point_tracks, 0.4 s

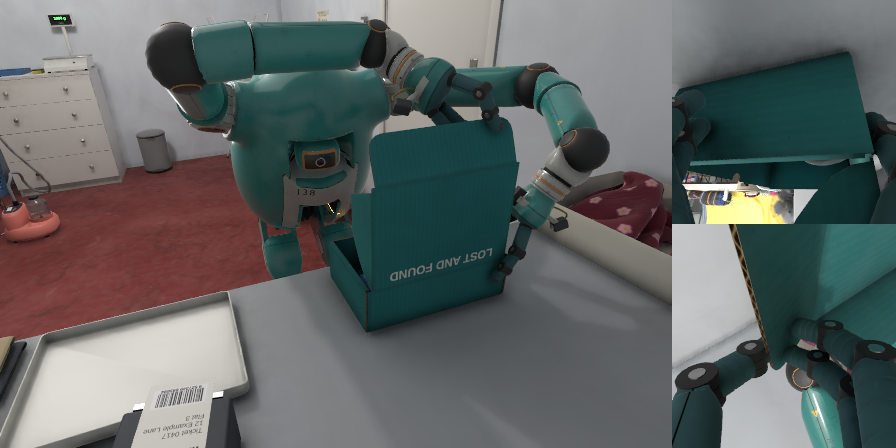R 230 -143 601, 73 64 -25, -15 50 85, 2, tips 0 -10 144, 12 13 146, -12 6 146. L 278 56 748, -53 75 40, -2 46 -89, 117, tips 0 68 145, 12 -66 146, -12 -66 147. Base. Camera 1238, -4 -89 -46
0: (426.4, 82.3, 0.630)
1: (493.3, 121.4, 0.591)
2: (486.1, 132.0, 0.610)
3: (0.000, -0.010, 0.144)
4: (0.012, 0.013, 0.146)
5: (-0.012, 0.006, 0.146)
10: (531.5, 203.1, 0.701)
11: (497.4, 273.8, 0.687)
12: (474.4, 235.2, 0.809)
13: (0.000, 0.068, 0.145)
14: (0.012, -0.066, 0.146)
15: (-0.012, -0.066, 0.147)
base: (0.000, 0.000, 0.000)

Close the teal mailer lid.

0: (413.7, 104.7, 0.680)
1: (479.8, 129.3, 0.623)
2: (475.6, 140.1, 0.638)
3: (0.000, 0.011, 0.133)
4: (0.012, -0.006, 0.138)
5: (-0.012, -0.013, 0.135)
10: (531.3, 202.9, 0.701)
11: (497.0, 273.3, 0.689)
12: (474.4, 235.3, 0.808)
13: (0.000, 0.065, 0.146)
15: (-0.012, -0.067, 0.146)
